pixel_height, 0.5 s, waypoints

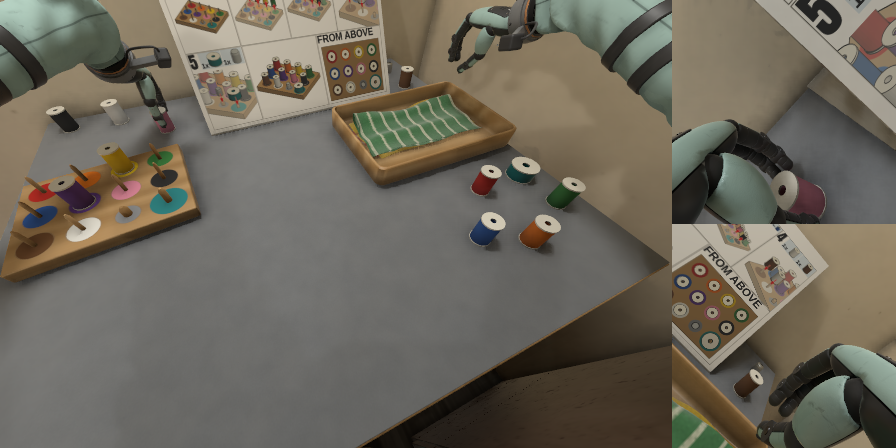R 235 207 545, -14 93 34, -38 -37 85, 14, tips 13 26 104, 17 53 105, 4 53 105. L -350 281 485, 0 100 0, 40 0 -92, 42, tips 13 -12 104, 17 -67 105, 3 -67 105. Base. Head 0 28. Camera 314, 0 80 60, 100 0 0

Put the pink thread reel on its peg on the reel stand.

R458060108500500500500t500500500i500500500m500500500 L160113034500500500483t500492500i500510500m501510500 B500500500
